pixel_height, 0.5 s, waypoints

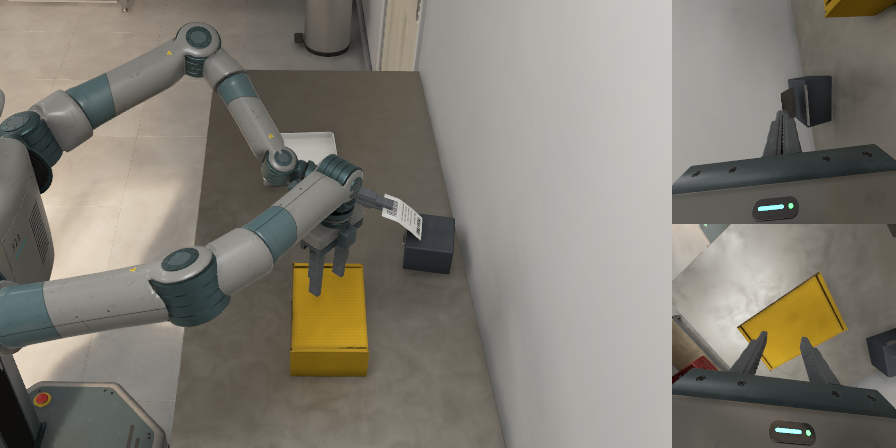R 29 1135 1026, -4 100 -2, 64 4 77, 62. L 163 1170 1287, 94 31 -13, -31 95 4, 0. Base. Camera 1316, 3 69 72, 100 -4 0

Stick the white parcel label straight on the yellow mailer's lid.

R350278197503419496500 L351233170500490502499 B500500500
